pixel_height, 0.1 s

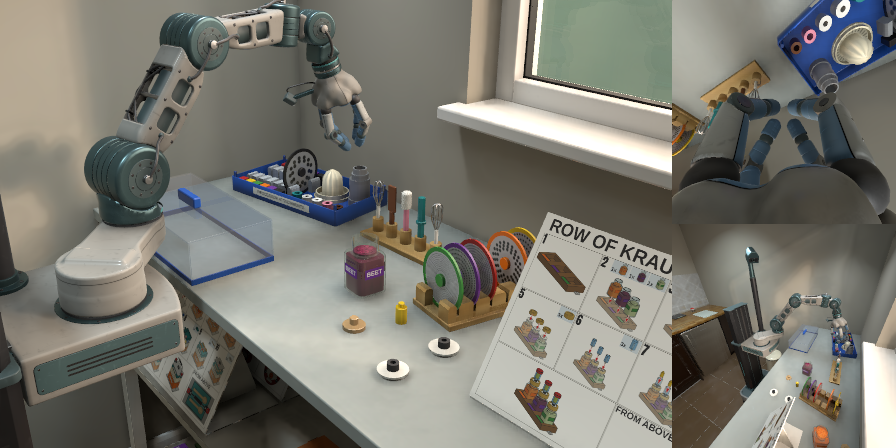R 28 491 1640, 29 95 13, 56 -28 78, 21, tips 0 -20 157, 20 0 157, 0 20 157, -20 0 157. Base. Camera 701, 0 39 92, 100 1 0

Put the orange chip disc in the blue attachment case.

R366146204500517502499t500500500i500500500m500500500r500500500 B500500500
